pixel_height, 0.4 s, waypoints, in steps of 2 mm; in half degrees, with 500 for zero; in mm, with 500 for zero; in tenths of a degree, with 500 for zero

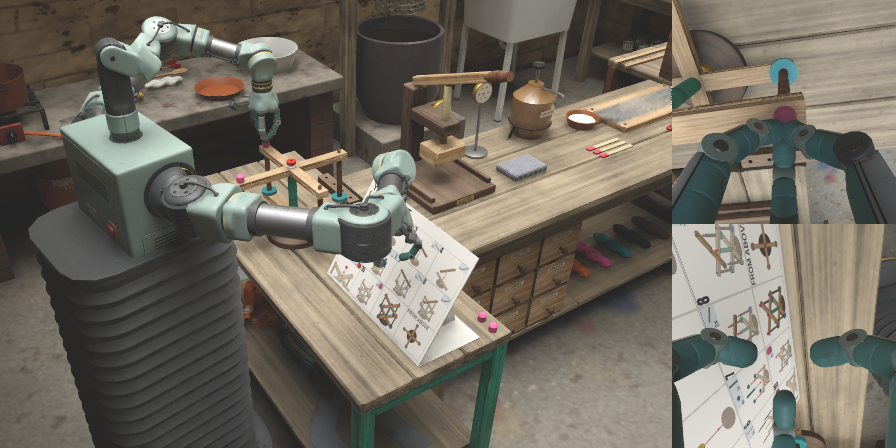R 119 968 1281, 0 100 -1, -99 0 11, 42, tips 0 -29 133, 25 14 133, -25 15 133. L -217 938 1855, 0 100 0, -81 0 58, 0, tips 0 7 146, 6 -4 147, -6 -4 147. Base. Camera 1959, 0 56 83, 100 1 0

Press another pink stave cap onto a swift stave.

R388258495500500500499t500500500i500500500m500500500 L263131516500500500500t500494497i491505495m508505495 B500500500
